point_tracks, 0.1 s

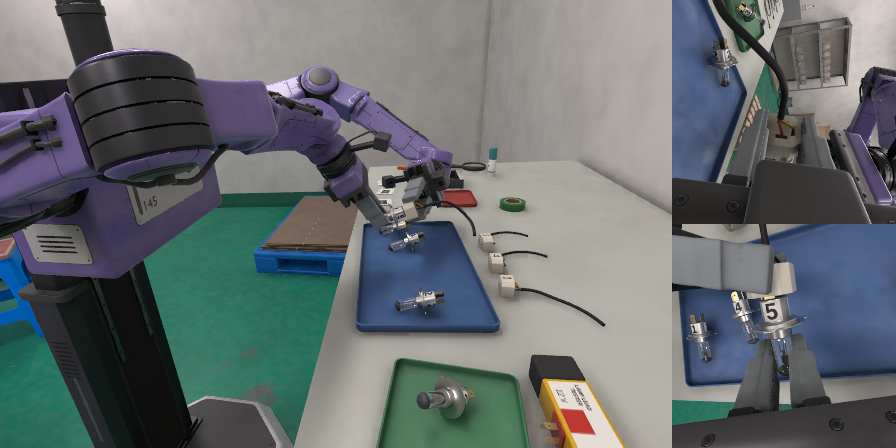R 80 -13 713, 57 69 45, -4 56 -83, 15. L 145 -32 701, -37 50 -79, -42 -84 -34, 29. Camera 382, -7 -92 -38
0: (341.7, 167.7, 0.659)
1: (376.9, 211.1, 0.728)
2: (378.0, 221.4, 0.699)
10: (425.7, 179.0, 0.795)
11: (409.0, 193.7, 0.692)
12: (418.4, 216.8, 0.709)

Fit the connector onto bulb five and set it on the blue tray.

0: (343.4, 166.7, 0.659)
1: (379.5, 212.1, 0.720)
2: (380.2, 217.9, 0.704)
10: (414.0, 182.6, 0.807)
11: (407.8, 201.5, 0.701)
12: (411.9, 211.3, 0.708)
